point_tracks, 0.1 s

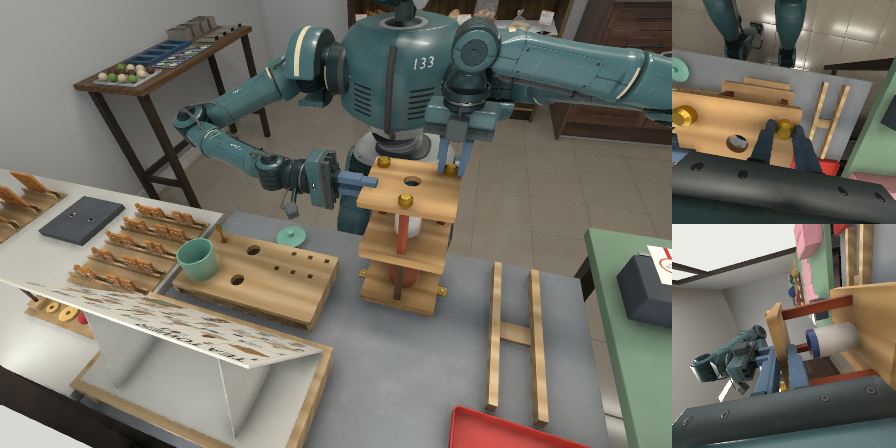R 66 -70 644, 94 18 -28, 8 72 69, 12. L 214 -106 634, 8 72 69, 91 23 -34, 25. Base. Camera 1418, -7 -72 -69
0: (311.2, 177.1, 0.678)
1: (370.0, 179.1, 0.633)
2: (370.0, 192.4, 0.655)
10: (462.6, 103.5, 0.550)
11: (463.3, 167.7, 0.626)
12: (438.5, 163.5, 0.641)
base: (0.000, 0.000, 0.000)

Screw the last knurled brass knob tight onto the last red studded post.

0: (311.1, 177.0, 0.679)
1: (369.8, 181.7, 0.637)
2: (369.8, 190.2, 0.651)
10: (462.5, 103.4, 0.551)
11: (458.1, 169.5, 0.623)
12: (443.7, 161.8, 0.644)
